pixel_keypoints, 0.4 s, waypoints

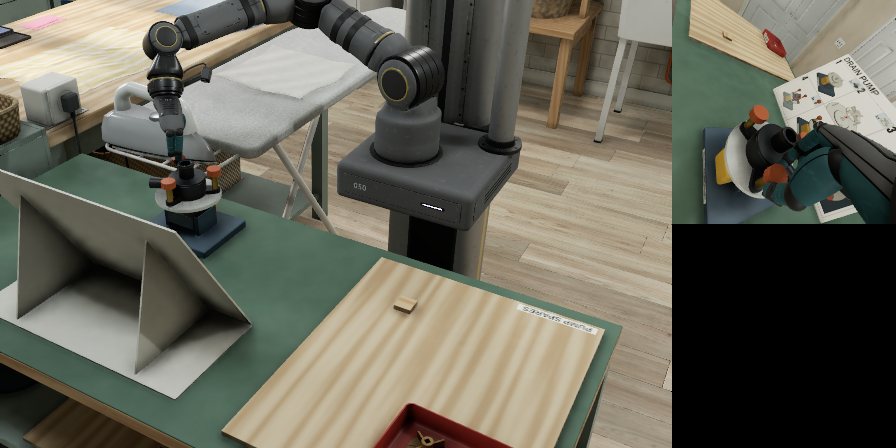R -295 -123 1460, -1 84 54, 15 54 -83, 10, tips 13 23 104, 12 54 105, 5 37 56. Base. Camera 811, 1 -85 -53

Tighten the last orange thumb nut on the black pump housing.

R336312501347398496339403504t502519494i503480493m500500497 B500501499
